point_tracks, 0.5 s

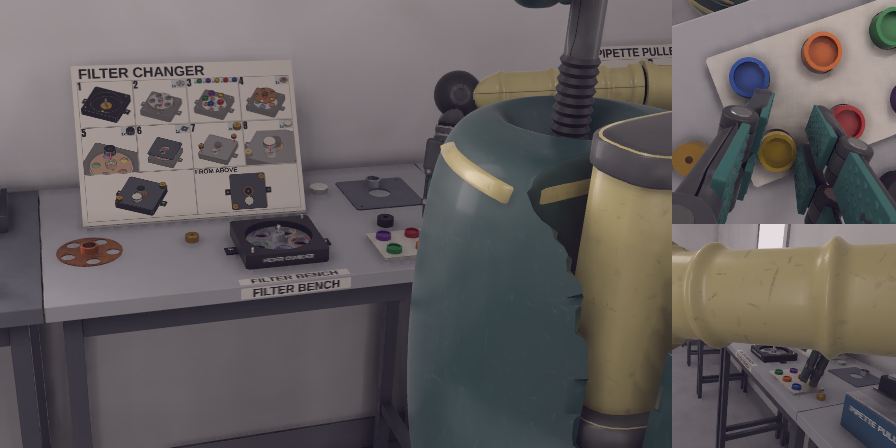R 191 -8 1692, -13 98 14, -95 -16 27, 27. Base. Camera 717, 4 -91 -41
0: (447.9, 154.2, 1.675)
1: (450.8, 220.8, 1.685)
2: (426.0, 216.7, 1.698)
base: (0.000, 0.000, 0.000)

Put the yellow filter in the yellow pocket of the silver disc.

0: (424.5, 129.8, 1.649)
1: (426.3, 197.4, 1.660)
2: (403.9, 193.8, 1.671)
